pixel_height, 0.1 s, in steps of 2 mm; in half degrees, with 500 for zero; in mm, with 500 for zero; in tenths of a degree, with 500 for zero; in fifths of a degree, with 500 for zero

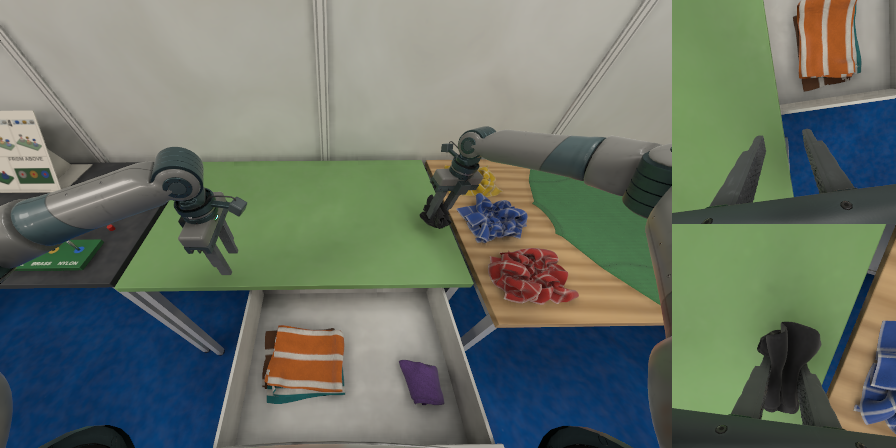R 330 587 569, -10 99 0, 98 10 18, 31. L -263 513 341, 0 100 1, 1 1 -100, 51. Base. Head 0 48. Camera 1466, 0 75 67, 100 0 0

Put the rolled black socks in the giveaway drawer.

R435213440499499500499 L228259477 B500500500
